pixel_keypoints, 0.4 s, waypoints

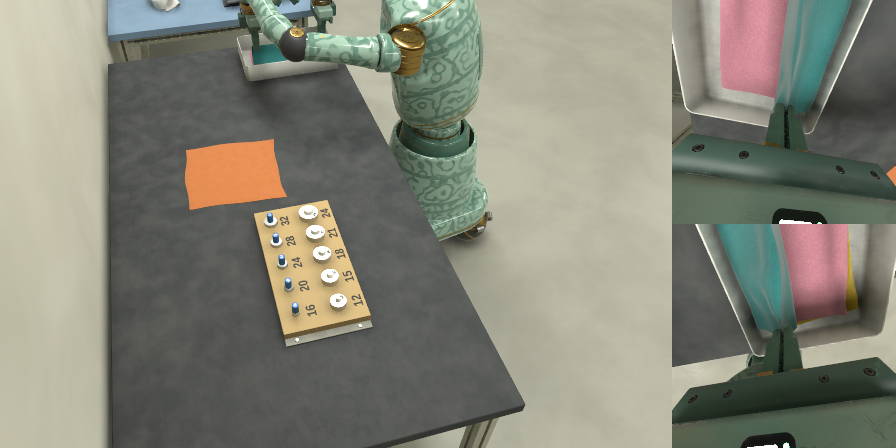R -47 -616 1962, -1 70 71, -27 -69 67, 2. L -258 -575 1921, 1 70 72, 27 69 -67, 3. Base. Camera 1078, 0 -69 -72

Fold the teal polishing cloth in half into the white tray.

R481176522483227523482226520 L415188523419243520417235523 B500500500
